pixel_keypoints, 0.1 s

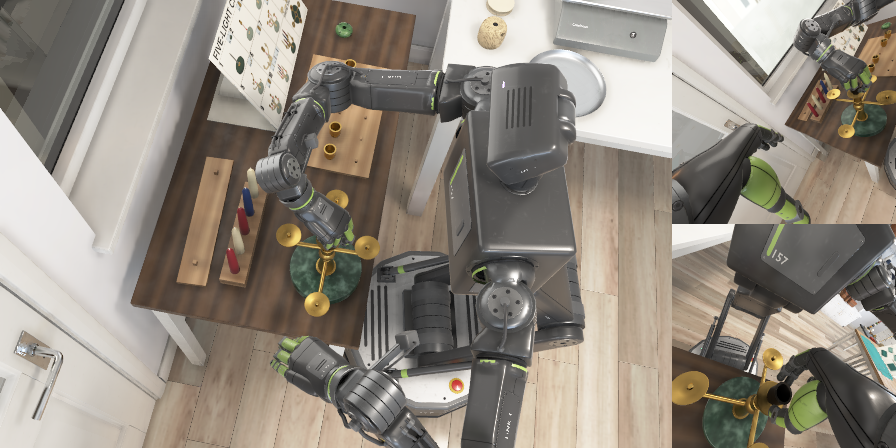R -14 16 1322, -6 40 91, 91 40 -12, 35, tips 15 22 125, 24 72 126, 7 71 126, -9 40 66, -21 39 59. L -28 236 1043, -5 40 91, 76 61 -23, 96, tips 15 12 123, 21 -106 124, 4 -106 125, -13 -107 122, -28 -104 102. Base. Camera 1448, 5 -41 -91

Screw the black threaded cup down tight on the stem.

R495474501484500502500521499t500505500i500495500m500496500l499500499 L484690500 B500500500
